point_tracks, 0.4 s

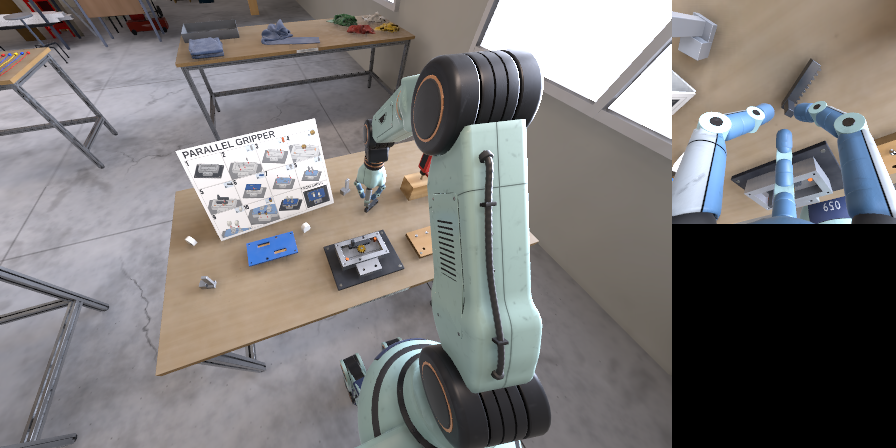R 112 -92 795, -1 58 81, 75 54 -38, 24, tips 0 -20 146, 18 10 147, -17 10 147. Base. Camera 658, 0 -58 -81
0: (371.2, 170.9, 0.697)
1: (361.5, 193.9, 0.803)
2: (371.5, 200.1, 0.786)
3: (0.000, -0.020, 0.146)
4: (0.018, 0.010, 0.147)
5: (-0.017, 0.010, 0.147)
base: (0.000, 0.000, 0.000)

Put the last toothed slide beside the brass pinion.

0: (370.6, 176.3, 0.716)
1: (361.5, 198.0, 0.823)
2: (371.3, 204.3, 0.805)
3: (0.000, -0.020, 0.147)
4: (0.018, 0.011, 0.147)
5: (-0.018, 0.010, 0.147)
